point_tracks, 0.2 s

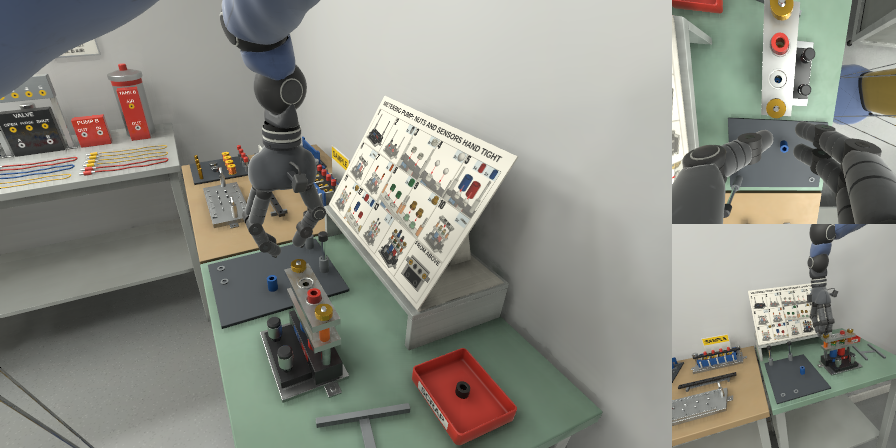R -91 28 701, -4 86 50, -92 16 -35, 26, tips 0 -25 177, 15 23 178, -15 23 178. Camera 1435, -2 -85 -53
0: (282.3, 176.7, 0.640)
1: (296.6, 236.1, 0.709)
2: (271.9, 240.6, 0.693)
3: (0.000, -0.025, 0.177)
4: (0.015, 0.023, 0.178)
5: (-0.015, 0.023, 0.178)

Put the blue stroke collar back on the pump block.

0: (272.9, 176.0, 0.682)
1: (287.1, 231.9, 0.751)
2: (263.6, 236.1, 0.735)
3: (0.000, -0.025, 0.176)
